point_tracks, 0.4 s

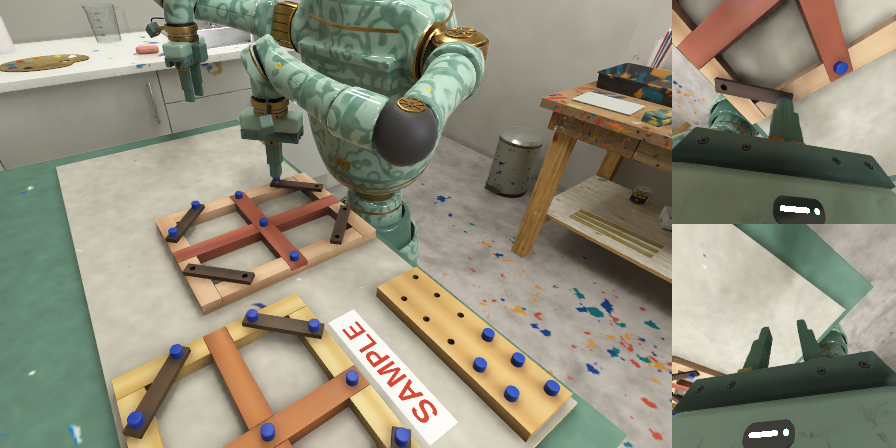R -343 -316 938, -2 80 60, 18 -59 79, 36. L -123 -110 795, -2 80 60, -99 -12 13, 0. Base. Camera 454, 1 -80 -60
0: (182.7, 38.6, 0.866)
1: (187.8, 96.2, 0.916)
2: (198.5, 88.8, 0.960)
10: (270.1, 112.2, 0.724)
11: (270.2, 168.7, 0.797)
12: (279.6, 169.6, 0.794)
base: (0.000, 0.000, 0.000)

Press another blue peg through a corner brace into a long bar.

0: (182.3, 38.9, 0.866)
1: (187.6, 96.5, 0.916)
2: (198.3, 89.1, 0.960)
10: (271.0, 121.5, 0.734)
11: (271.2, 176.4, 0.807)
12: (280.5, 177.4, 0.804)
